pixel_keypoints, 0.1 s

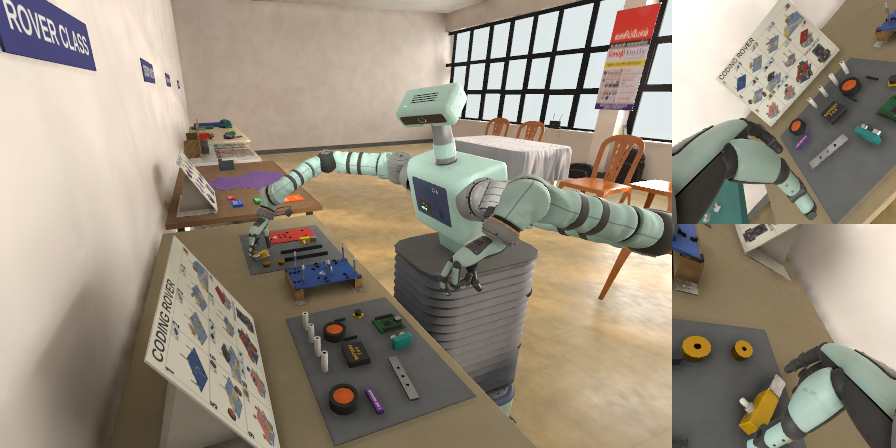R -272 92 1256, 1 94 35, -57 29 -77, 53, tips 13 -5 104, 13 85 105, 5 36 62. L 242 128 672, 2 93 36, 95 -13 28, 39, tips 13 -3 102, 13 -73 98, 5 -37 63. Base. Camera 560, -1 -94 -35

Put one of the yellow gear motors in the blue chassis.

R420495504430537500417547507t500502500i500498500m500500500 L599545514606625510581631516t500499494i500510494m500500500 B500500500
